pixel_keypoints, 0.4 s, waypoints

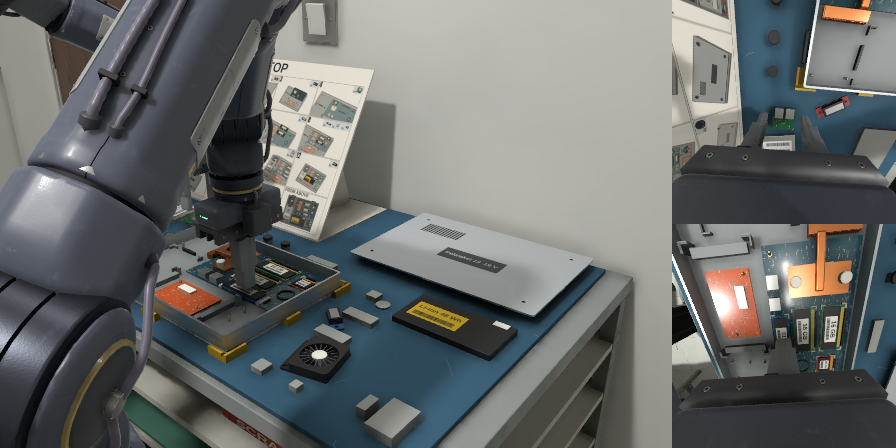R -124 73 835, 2 92 38, 66 -30 69, 0. L -240 -45 1076, 2 92 38, -65 30 -69, 46. Base. Camera 431, -2 -92 -39

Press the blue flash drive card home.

R402461502 B500500500
